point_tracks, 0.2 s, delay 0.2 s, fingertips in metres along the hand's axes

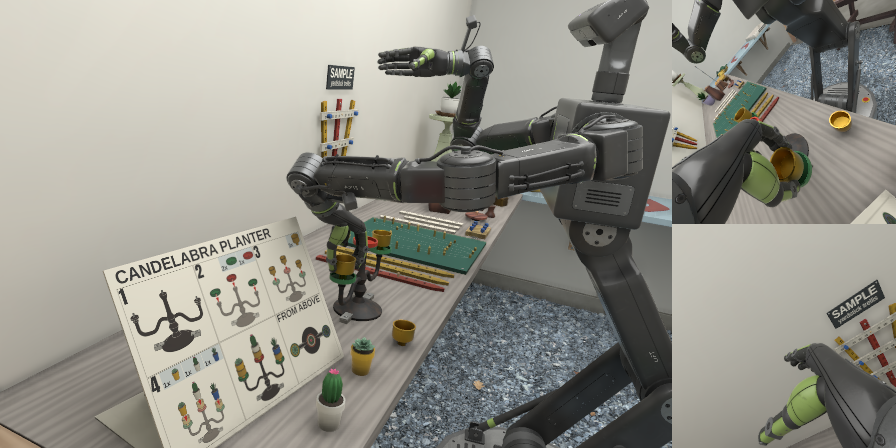R 158 -418 1323, -81 32 -49, -58 -41 70, 96, tips 15 -12 123, 21 106 124, 4 106 125, -13 107 122, -28 104 102. L 19 83 1079, -9 95 31, -76 13 -64, 41, tips 14 -16 124, 24 -72 126, 6 -72 125, -10 -43 56, -22 -42 51. Base. Camera 545, 9 -95 -29
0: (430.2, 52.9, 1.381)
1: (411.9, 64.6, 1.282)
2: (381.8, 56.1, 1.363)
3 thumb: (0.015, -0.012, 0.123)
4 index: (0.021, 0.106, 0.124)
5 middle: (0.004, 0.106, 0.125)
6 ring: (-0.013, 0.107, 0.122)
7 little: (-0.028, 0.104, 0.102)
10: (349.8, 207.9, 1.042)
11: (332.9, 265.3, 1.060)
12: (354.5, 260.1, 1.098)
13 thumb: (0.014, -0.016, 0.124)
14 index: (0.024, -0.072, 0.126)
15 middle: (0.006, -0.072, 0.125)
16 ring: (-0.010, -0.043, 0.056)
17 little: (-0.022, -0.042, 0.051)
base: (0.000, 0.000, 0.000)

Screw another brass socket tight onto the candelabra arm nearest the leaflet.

0: (430.0, 52.9, 1.381)
1: (411.8, 64.7, 1.282)
2: (381.7, 56.1, 1.363)
10: (349.5, 207.8, 1.043)
11: (333.6, 268.2, 1.046)
12: (353.5, 257.8, 1.112)
13 thumb: (0.015, -0.009, 0.124)
14 index: (0.024, -0.084, 0.126)
15 middle: (0.006, -0.084, 0.126)
16 ring: (-0.010, -0.041, 0.060)
17 little: (-0.021, -0.040, 0.054)
